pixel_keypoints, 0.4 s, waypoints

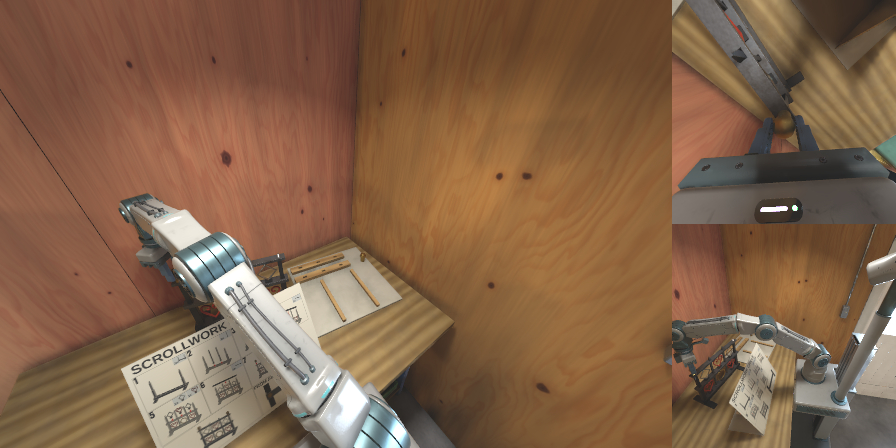R -498 152 693, -1 84 54, -12 53 -84, 31. Base. Camera 790, 0 -84 -54

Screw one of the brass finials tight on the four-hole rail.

R324524500348567482332575519 B500500500
